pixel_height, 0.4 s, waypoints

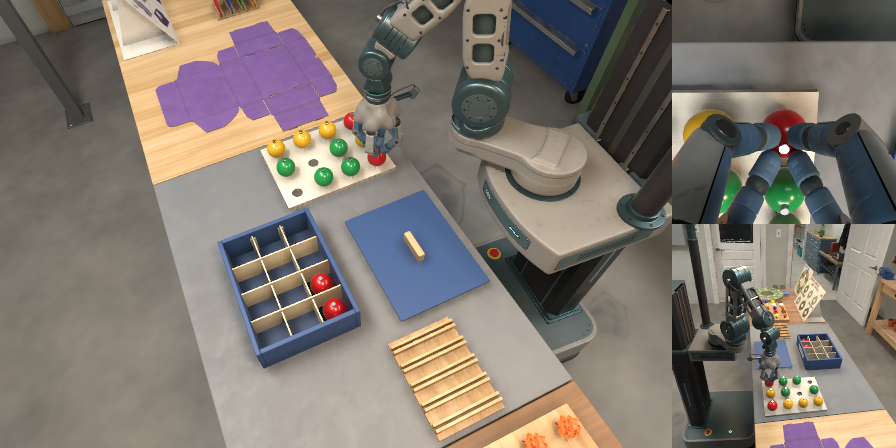R 48 861 838, 0 100 0, -36 0 -93, 16, tips 0 -17 158, 17 0 157, 0 18 158, -17 0 158. Base. Camera 931, -5 82 57, 100 7 0

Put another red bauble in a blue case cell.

R376146070500500500484t500506499i495500500m500492500r505500499 B500500500
